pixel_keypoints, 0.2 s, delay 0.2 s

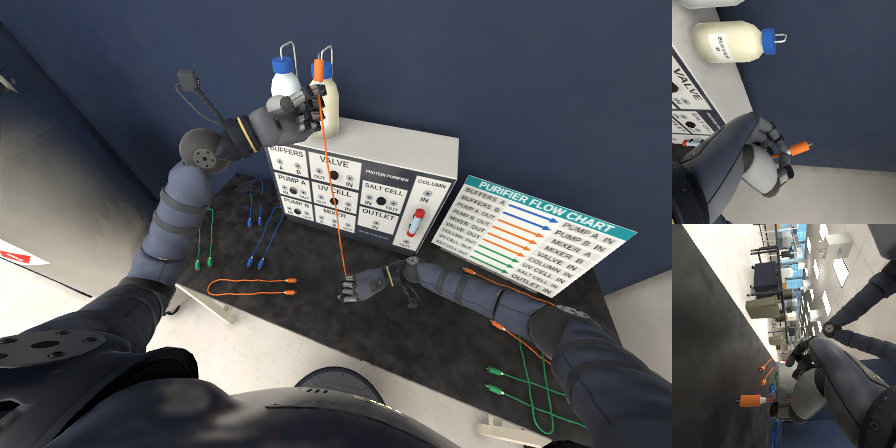R 25 201 705, -70 12 70, -64 33 -69, 21, tips 16 22 107, 17 72 107, 6 44 74, -10 40 66, -22 39 60. L -18 -220 363, 86 -22 -46, -33 44 -83, 0, tips 18 -37 106, 19 -53 108, 6 -45 65, -10 -43 57, -22 -41 52. Base. Head 11 52. Camera 763, 0 -62 -78

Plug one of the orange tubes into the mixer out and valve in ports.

R538599500510589496504598505t500500500i500500500m500500499r500500500l500500499 L434344501485296501489297501t500495497i501505497m500500500r500500500l500500499 B500500500
